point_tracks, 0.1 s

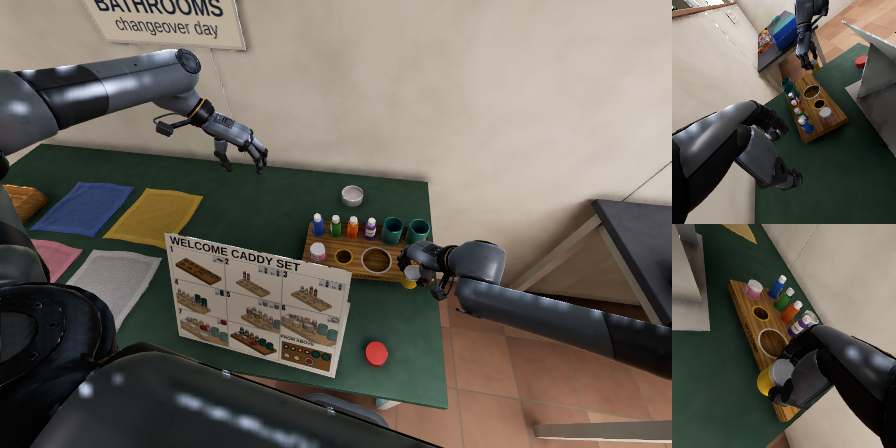R 199 128 693, 1 62 79, -53 -67 52, 37, tips 17 18 124, 26 72 125, 6 71 125, -14 42 57. L -237 -147 683, 0 62 78, -100 2 -2, 61, tips 17 -8 124, 27 -86 125, 6 -86 124, -13 -40 67. Base. Head 16 52. Camera 736, 0 -62 -79
0: (423.1, 246.9, 0.598)
1: (418.9, 280.5, 0.678)
2: (404.1, 263.9, 0.707)
3: (0.017, 0.018, 0.124)
4: (0.026, 0.072, 0.125)
5: (0.006, 0.071, 0.125)
6: (-0.014, 0.042, 0.057)
10: (228.2, 122.6, 0.589)
11: (227.1, 165.9, 0.682)
12: (258.7, 165.3, 0.683)
13: (0.017, -0.008, 0.124)
14: (0.027, -0.086, 0.125)
15: (0.006, -0.086, 0.124)
16: (-0.013, -0.040, 0.067)
base: (0.000, 0.000, 0.000)
head: (0.282, 0.907)

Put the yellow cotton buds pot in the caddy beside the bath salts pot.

0: (413.9, 239.1, 0.608)
1: (409.5, 270.4, 0.692)
2: (397.6, 259.6, 0.712)
3: (0.018, 0.031, 0.122)
4: (0.025, 0.065, 0.124)
5: (0.006, 0.066, 0.124)
6: (-0.013, 0.043, 0.056)
10: (228.1, 122.6, 0.589)
11: (226.9, 165.9, 0.682)
12: (258.8, 165.3, 0.683)
15: (0.006, -0.085, 0.124)
